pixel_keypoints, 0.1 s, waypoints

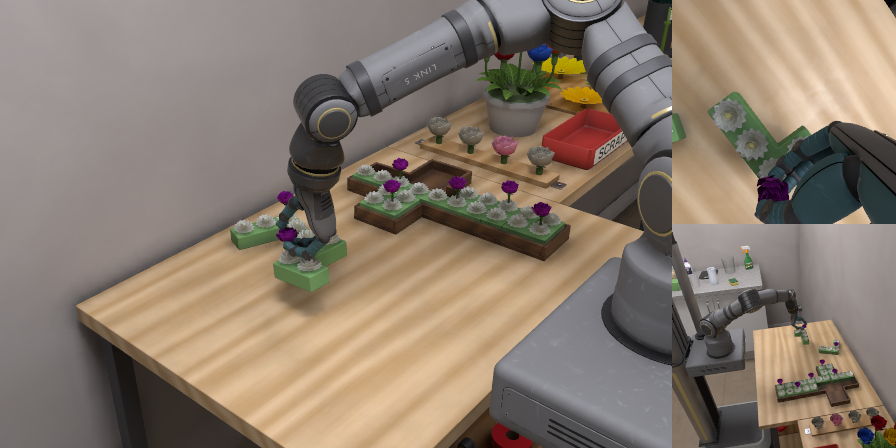R -63 14 1048, -60 33 73, 52 86 3, 16, tips 13 23 104, 18 52 105, 3 51 105. Base. Camera 647, -1 -87 -49

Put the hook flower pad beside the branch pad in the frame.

R545373532485415530493435530t501506499i499494499m500498499 B500500500
